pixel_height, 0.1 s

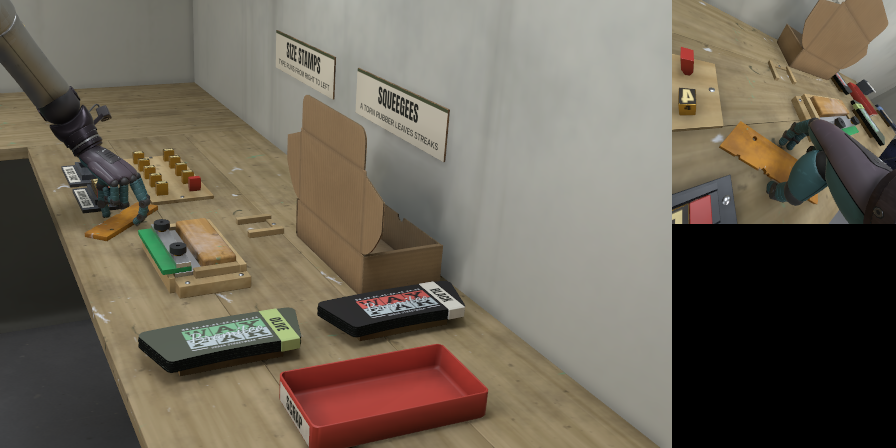R -387 613 1543, 1 100 -1, 94 -1 -34, 56, tips 15 11 124, 24 82 125, 6 83 125, -10 41 66, -22 39 60. Base. Camera 631, 1 37 93, 100 -4 0

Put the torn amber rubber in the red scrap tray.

R122215013501500499501t500500500i500500500r500500499l500500500 B500500500
